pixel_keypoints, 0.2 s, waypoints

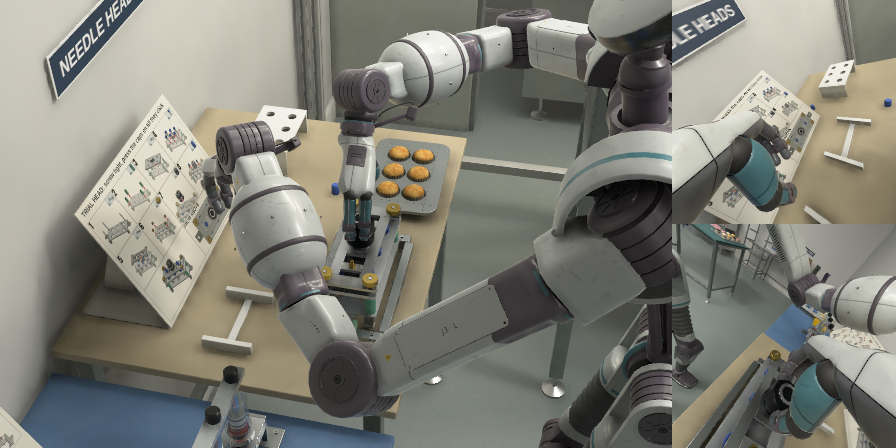R 48 -5 1846, 1 77 64, -19 63 -75, 46, tips 20 23 153, 34 89 154, 9 90 154. L -202 -26 1850, 2 77 64, 61 50 -62, 38, tips 21 -29 153, 34 -87 154, 9 -87 154. Base. Camera 1349, -3 -77 -64

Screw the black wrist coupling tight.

R525419500531484495518505504t502518496i499491498m500492498 L389403500402488501388468499t500500500i499500500m500500500 B500500500
